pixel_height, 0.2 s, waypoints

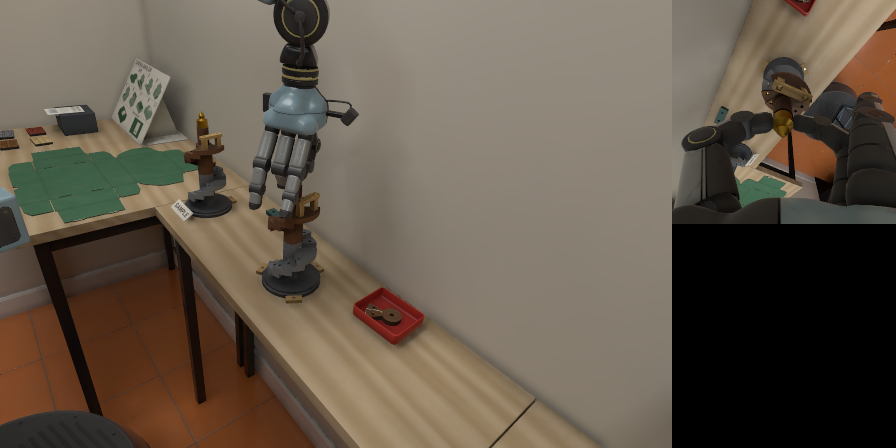R -48 320 698, 0 100 0, -34 0 -94, 20, tips 0 -24 158, 30 103 173, 0 19 160, -30 95 176. Camera 550, 4 50 86, 100 -9 0

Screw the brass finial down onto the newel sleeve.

R293181229500537500485t500506497i500506496m500489495r500500500
